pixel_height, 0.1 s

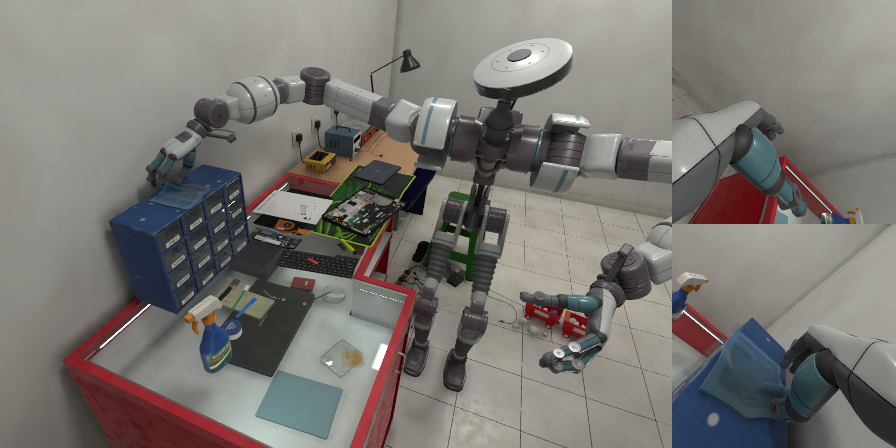R -494 559 1048, -40 90 -18, -37 -34 -86, 58, tips 21 20 153, 30 98 155, 6 98 154. L 425 601 535, -98 17 4, 0 -27 96, 115, tips 22 9 153, 30 -126 155, 6 -125 155. Camera 893, 1 56 83, 100 -2 0

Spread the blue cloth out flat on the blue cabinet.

R172180332500500500502t500498500i500500500 L538326293500500500499t500500500i500500500m500500500
